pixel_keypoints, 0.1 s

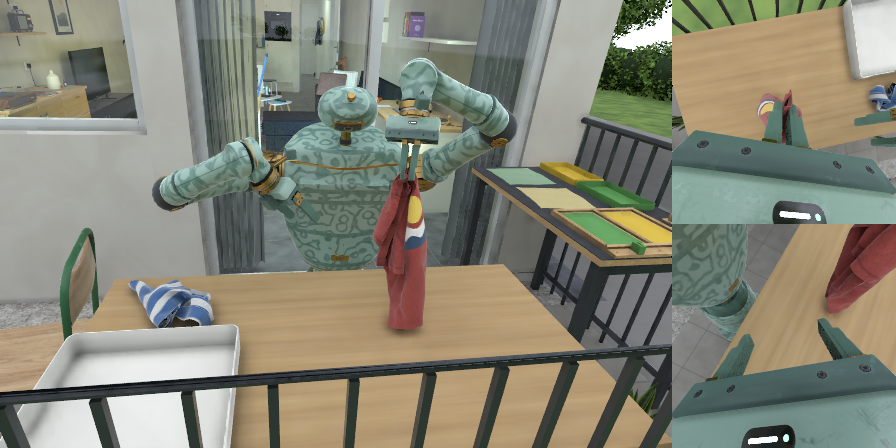R -85 -21 1021, 55 59 60, 68 10 -72, 90. L 154 -106 887, -12 99 0, -96 -11 24, 7. Base. Camera 1461, 4 -90 -43

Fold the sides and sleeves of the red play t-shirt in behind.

R434452499459489496480499493 L578340504563420503578423499 B500500500
